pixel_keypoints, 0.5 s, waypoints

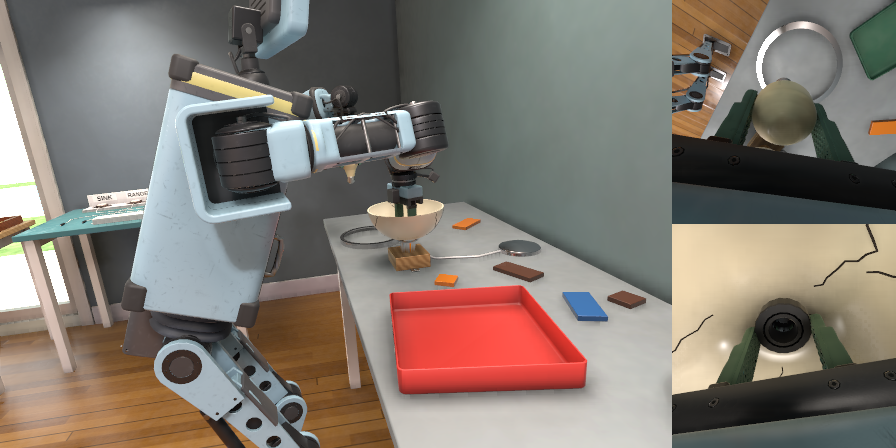R 195 9 1161, 9 96 26, 36 21 -91, 53. L 46 -202 1378, 9 96 26, 89 -20 42, 55. Base. Camera 438, -10 -96 -26

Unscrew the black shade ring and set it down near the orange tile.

R569440497559504479582504517 L510352499522405498505409501 B500500500
